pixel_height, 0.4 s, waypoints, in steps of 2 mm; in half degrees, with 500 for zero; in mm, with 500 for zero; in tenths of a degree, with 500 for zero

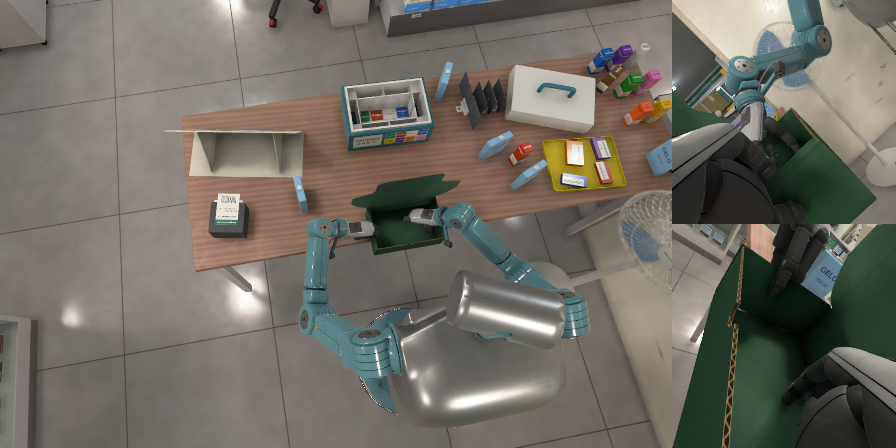R 289 1482 454, -1 100 1, -92 -2 39, 49, tips 15 1 124, 15 86 126, 6 44 72. L 128 1444 406, 40 91 8, -90 41 -15, 0, tips 16 -40 122, 17 -58 124, 6 -47 64. Base. Camera 2278, 0 96 30, 100 0 0

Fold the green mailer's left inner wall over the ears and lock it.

R415227388499500498497t500504501i500502500m500500500 L370234418500499493500t505470484i505527485m500502499 B500500500
